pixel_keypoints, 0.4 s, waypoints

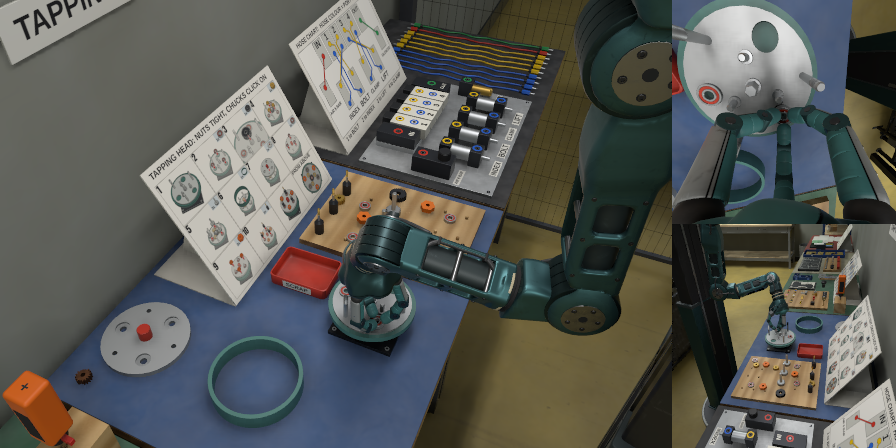R 68 157 985, 14 73 66, 42 56 -71, 11, tips 0 -13 151, 12 7 151, -12 7 151. Base. Camera 846, -1 -73 -68

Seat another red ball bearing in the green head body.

R530565503535631498540644506t500508496i488493493m512493493 B500500500
